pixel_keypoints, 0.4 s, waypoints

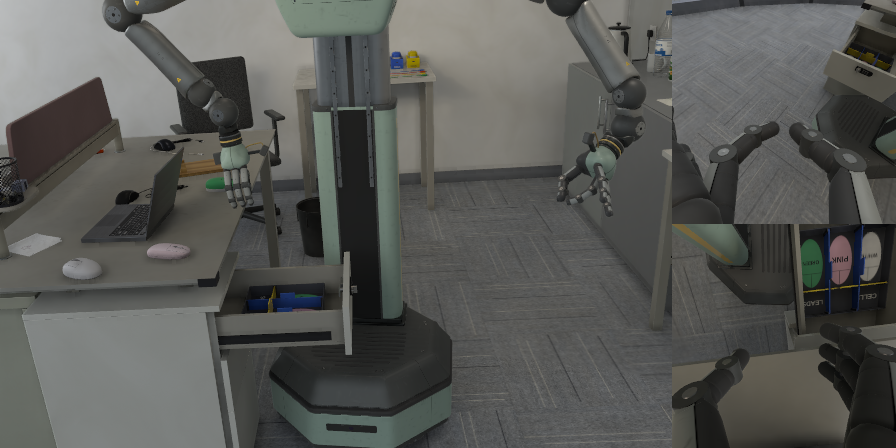R -249 -77 1911, 20 93 31, -6 33 -94, 72, tips 0 -46 145, 23 44 146, 0 44 147, -23 44 147. L 539 -62 1619, -67 73 -16, -51 -29 81, 10, tips 0 15 145, 23 -102 129, 0 -12 147, -23 -101 131. Base. Camera 912, -6 -92 -38

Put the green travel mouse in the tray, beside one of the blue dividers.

R386364560399417560392431559t500500500i500500500m500500500r500500500 L760404500723455502735462498t500500500i500500500m500500500r500498498
